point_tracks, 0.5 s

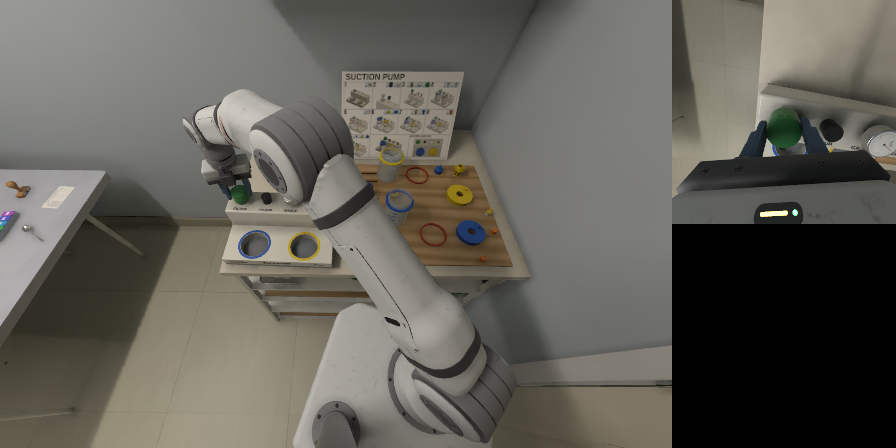R -281 -90 738, 1 54 84, 97 -20 12, 47. Base. Head 20 57. Camera 717, 0 -54 -84
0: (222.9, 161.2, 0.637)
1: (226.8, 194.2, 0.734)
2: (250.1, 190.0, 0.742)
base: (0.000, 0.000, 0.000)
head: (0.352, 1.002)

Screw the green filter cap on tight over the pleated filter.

0: (224.0, 163.1, 0.643)
1: (229.5, 193.8, 0.743)
2: (249.0, 193.2, 0.744)
